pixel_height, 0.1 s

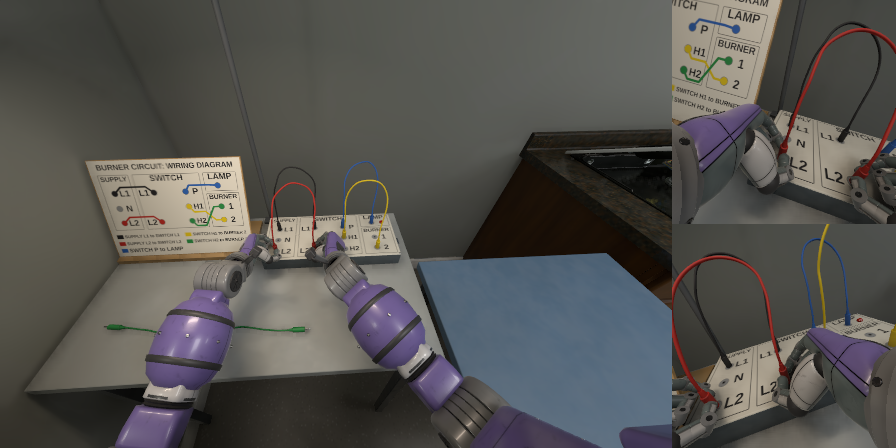R -67 520 437, -64 66 39, 45 -9 89, 2, tips 20 36 106, 18 60 109, 6 45 63, -10 43 55. L -169 519 432, 57 70 43, 55 7 -83, 2, tips 18 -34 106, 19 -59 109, 6 -45 63, -10 -43 56. Base. Head -3 44. Camera 570, 0 69 72, 100 0 0

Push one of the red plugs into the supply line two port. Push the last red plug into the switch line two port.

R312247052500500500503t500498500i500502499m500500500r500500500 L277248053500500500503t499503500i499497499m500500500r500500500 B500500500 E500500
